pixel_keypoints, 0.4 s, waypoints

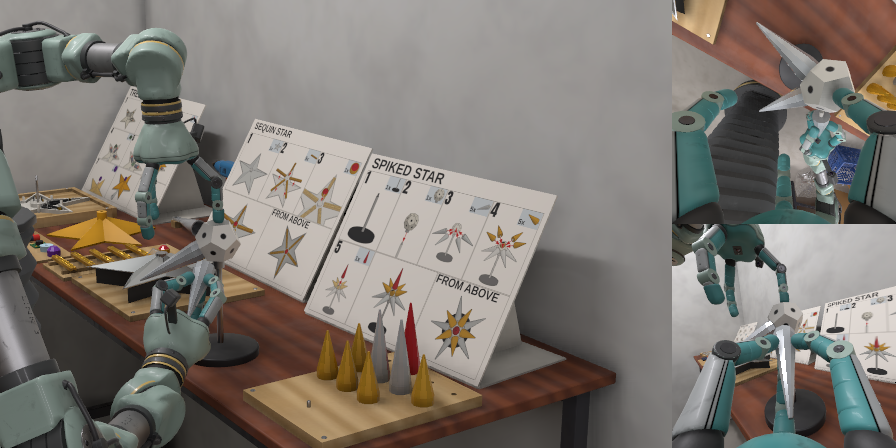R -200 89 1565, 18 -65 74, 84 49 23, 17, tips 0 -15 145, 15 9 145, -14 9 146. L -246 -8 1626, 6 97 25, 99 -8 7, 115, tips 0 67 146, 56 -33 146, -56 -32 147. Base. Camera 595, 0 -97 -25

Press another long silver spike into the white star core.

R341682501352581501377602501t500524485i467482474m534482473 L333386502376501502296503502t500491502i500500500m499500500 B500500500
